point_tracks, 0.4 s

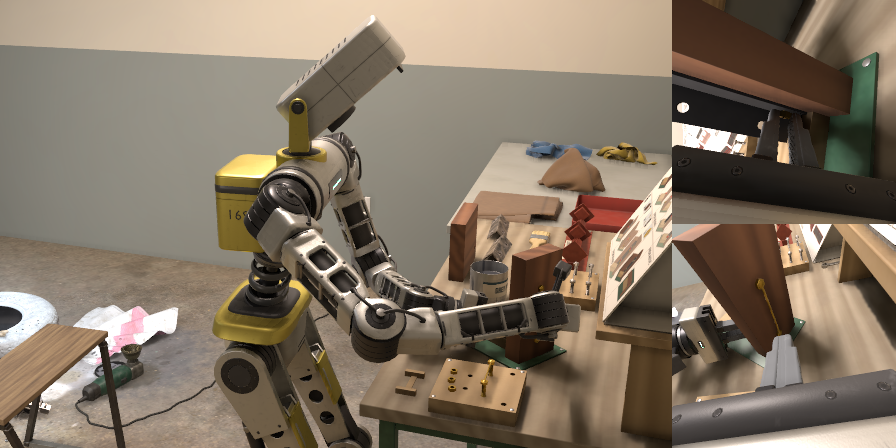R 406 181 1592, 25 16 96, 96 8 -26, 0. L 374 220 1755, 97 23 3, -24 96 15, 12. Base. Camera 1667, 0 -94 -33
0: (546.6, 314.0, 1.477)
1: (541.4, 317.1, 1.595)
2: (552.1, 318.3, 1.589)
10: (457.1, 314.3, 1.751)
11: (510.0, 334.5, 1.757)
12: (514.1, 320.3, 1.753)
base: (0.000, 0.000, 0.000)

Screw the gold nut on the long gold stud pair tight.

0: (546.8, 313.9, 1.477)
1: (541.6, 317.0, 1.595)
2: (552.3, 318.2, 1.589)
10: (463.0, 299.0, 1.749)
11: (507.5, 335.2, 1.753)
12: (517.0, 317.4, 1.756)
